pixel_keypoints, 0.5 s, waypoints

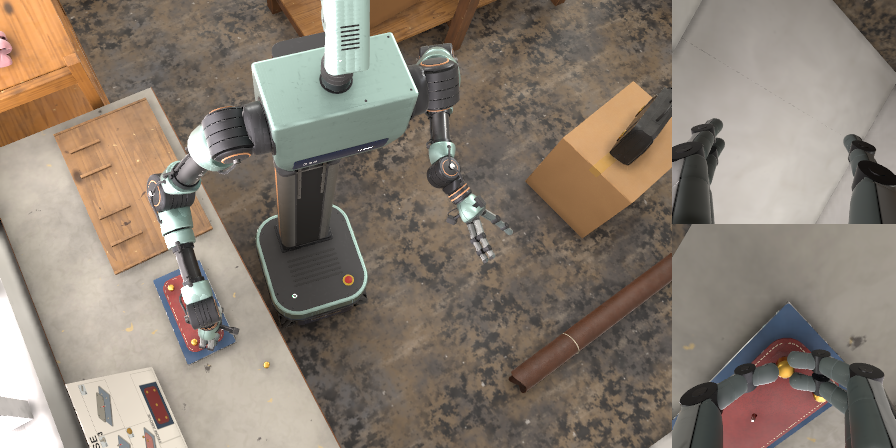R -349 310 1618, -8 38 92, -25 89 -39, 9, tips 0 -14 129, 12 12 131, -12 12 131. L 428 49 1485, 61 79 -2, 58 -43 70, 126, tips 0 75 145, 12 -74 147, -12 -74 147. Base. Camera 2539, 7 -36 -93

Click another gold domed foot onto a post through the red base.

R374646508380654506378665508t500508496i500493496m500492496 L632473500 B500500500
